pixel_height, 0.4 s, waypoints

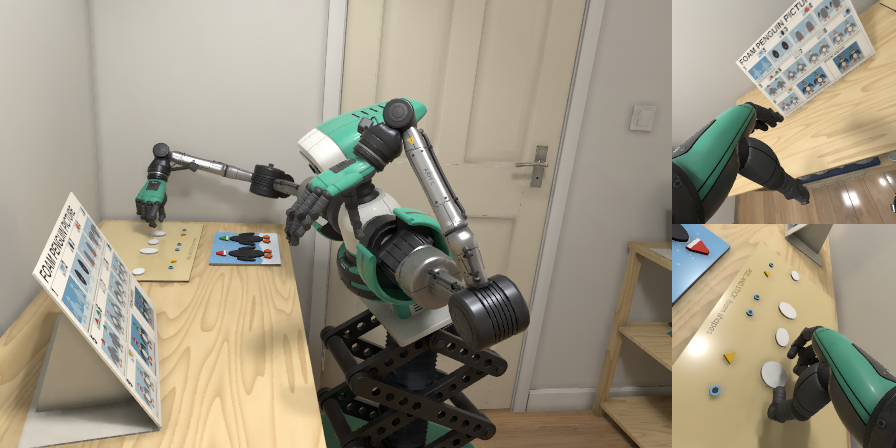R -495 529 1582, 0 100 0, -3 0 -100, 27, tips 16 18 107, 16 76 107, 6 44 74, -10 40 66, -21 39 59. L 3 289 879, -1 100 0, 95 1 31, 96, tips 15 12 123, 21 -106 124, 4 -106 125, -13 -107 122, -28 -104 102. Base. Camera 561, 2 29 96, 100 -7 0

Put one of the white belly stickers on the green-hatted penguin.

R157234005499500499501t500500501i500501500m500500500r500500500l500500500 L325233273 B500500500
